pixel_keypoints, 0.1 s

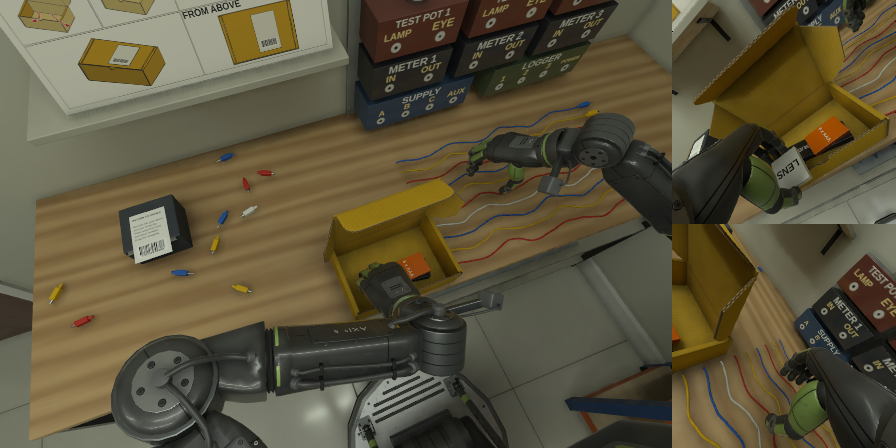R 322 -95 723, 2 43 90, -75 -59 30, 57, tips 15 10 124, 21 83 125, 4 83 125, -12 84 122, -28 86 109. L 100 133 634, 2 43 90, 37 84 -41, 47, tips 15 -14 124, 21 -76 125, 4 -76 125, -13 -74 122, -28 -74 109. Base. Camera 1539, -1 -43 -90

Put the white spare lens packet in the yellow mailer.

R675378500665446501635418499t500501500i500500500m500500500r500499500l500500500 L559570512557618515544581505t500482497i501510499m500504500r500504499l500500500 B500500500
